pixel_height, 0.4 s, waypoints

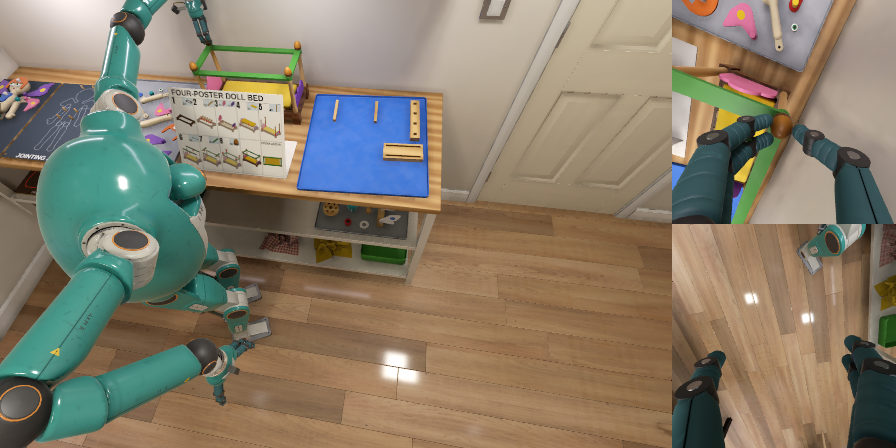R -318 959 125, 0 100 1, 33 -1 95, 126, tips 0 -75 146, 12 74 147, -12 74 147. L -556 768 1331, 1 100 -1, -16 1 99, 20, tips 0 18 145, 12 -20 147, -12 -19 146. Base. Camera 1024, -5 86 51, 100 5 0

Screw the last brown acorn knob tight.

R234370064i500500500m500500500 L205032296500482500539t500521500i500482500m500481500 B500500500
